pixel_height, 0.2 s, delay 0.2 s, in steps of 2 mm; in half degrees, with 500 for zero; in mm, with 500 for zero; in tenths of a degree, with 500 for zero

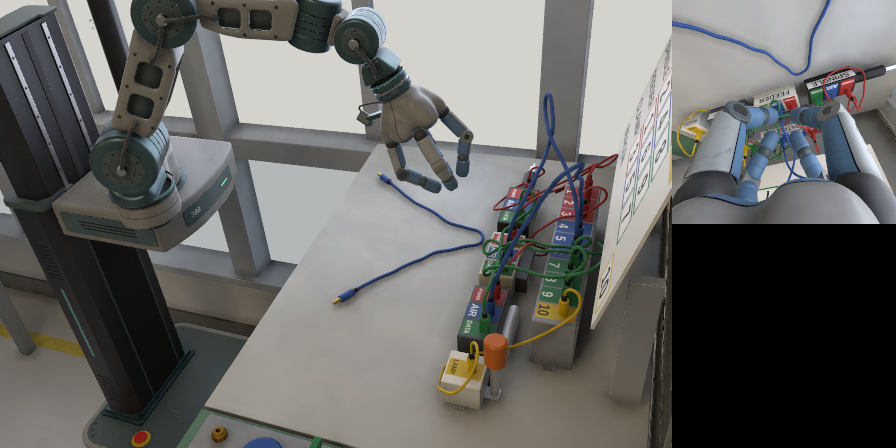R 105 611 938, 44 88 -20, 90 -42 12, 28, tips 0 -24 157, 24 0 157, 0 23 157, -23 0 158. Base. Camera 1634, -7 59 81, 99 12 0

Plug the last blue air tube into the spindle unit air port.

R420160498519515515501t500500500i500500500m500500500r499500500 B500500500
